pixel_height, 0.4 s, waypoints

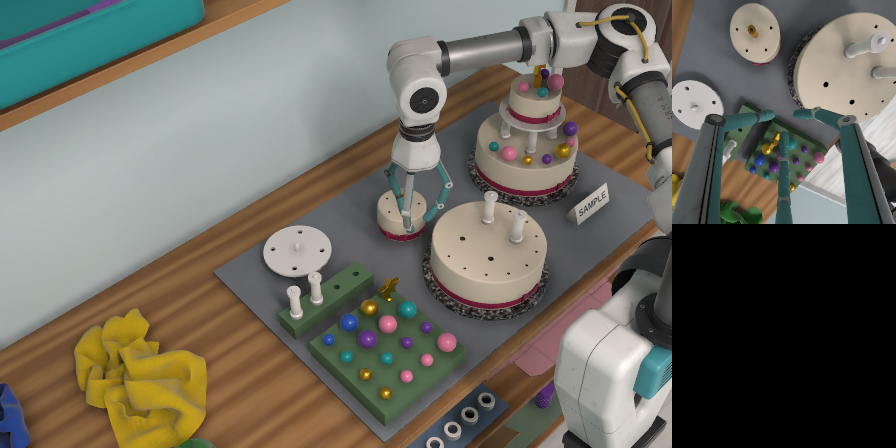R 102 975 978, 1 100 0, 67 -1 -75, 34, tips 0 -23 199, 20 12 200, -20 12 199. Camera 1158, -3 71 70, 100 4 0

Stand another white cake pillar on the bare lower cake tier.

R326258150500500501502t500499501i501501500m499501501
